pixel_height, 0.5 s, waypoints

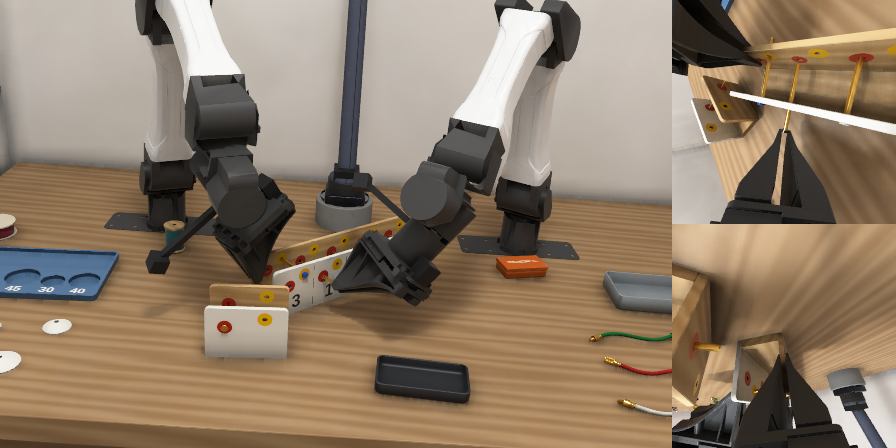R -84 469 863, 42 84 35, -62 -1 78, 6. L 36 461 840, -63 77 -11, 63 59 50, 8. Camera 509, 3 41 91, 100 -6 0

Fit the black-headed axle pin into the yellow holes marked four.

R253275040500500500494 L374300048500501500492
